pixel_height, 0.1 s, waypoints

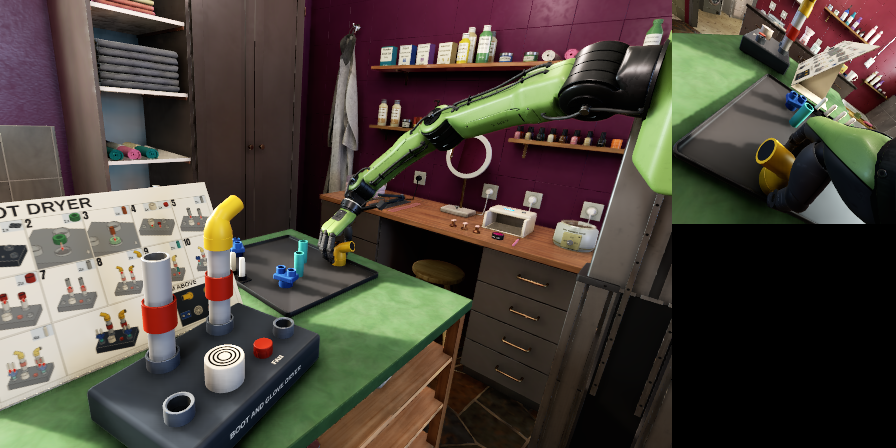R 29 405 985, 0 100 0, -73 0 -68, 37, tips 14 12 124, 21 66 126, 4 62 126, -12 56 122. Base. Camera 431, 2 30 96, 100 -7 0

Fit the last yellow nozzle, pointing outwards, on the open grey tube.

R337258020499501500522t501489499i501518499m500521499r500519500 B500500500
